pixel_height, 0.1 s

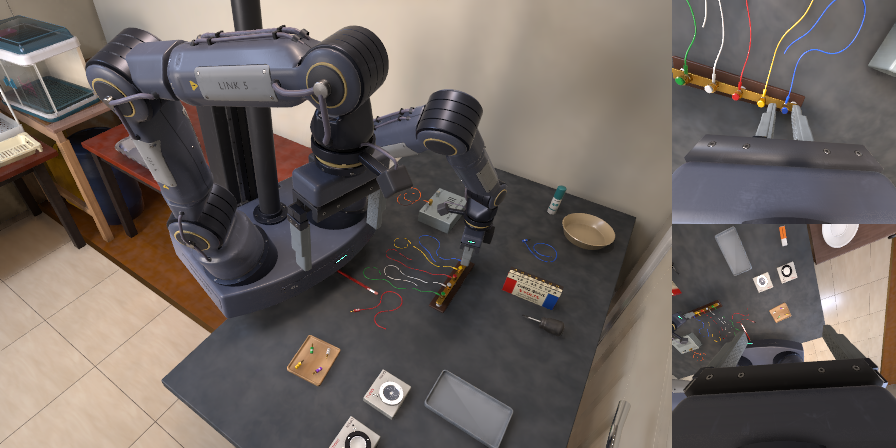R 10 396 410, 0 100 0, -77 0 -64, 110. L 352 837 795, 0 100 0, 39 0 92, 22. Base. Camera 882, 1 67 74, 100 -1 0

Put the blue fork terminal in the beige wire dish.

R340237486500500500500 L466254051500552500500 B500500500
